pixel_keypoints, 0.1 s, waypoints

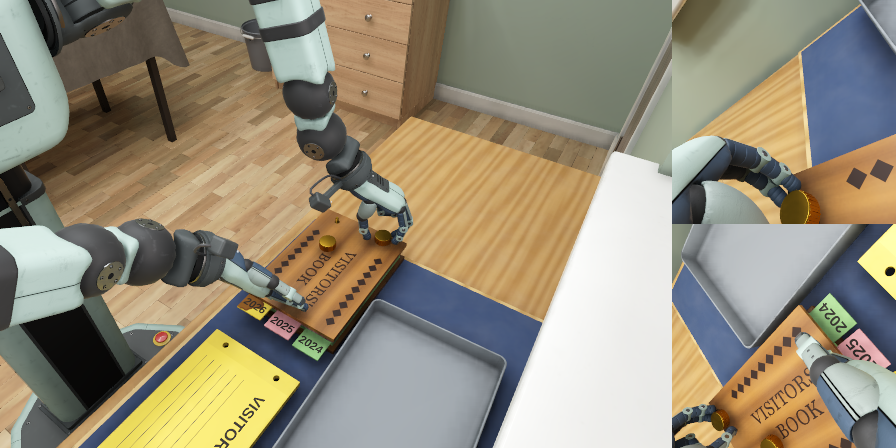R -55 34 623, 69 -47 55, 22 86 45, 25, tips 47 87 62, 22 121 81, 4 129 86, -15 121 82. L 74 17 754, -1 73 68, -100 -4 2, 32, tips 12 -17 105, 20 -62 106, 5 -62 105, -8 -34 54. Base. Camera 595, 1 -73 -68

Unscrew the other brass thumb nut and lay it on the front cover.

R385612502454516503463562505t500500500i500501499m496505491r500500500 L551426501528509506562519494t500500500i501500500m500500500r500500500 B500500500
